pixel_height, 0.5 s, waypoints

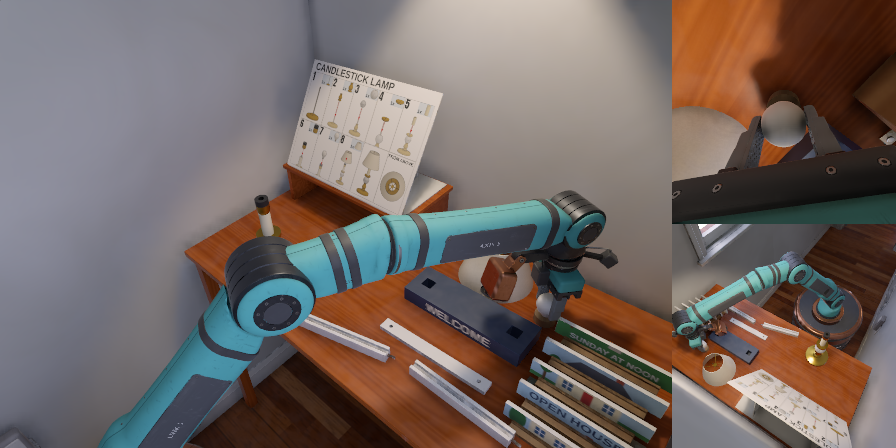R 379 768 667, 0 100 0, 9 0 -100, 46. Base. Camera 816, -5 61 79, 100 8 0

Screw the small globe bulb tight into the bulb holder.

R548291085500500500490 B500500500
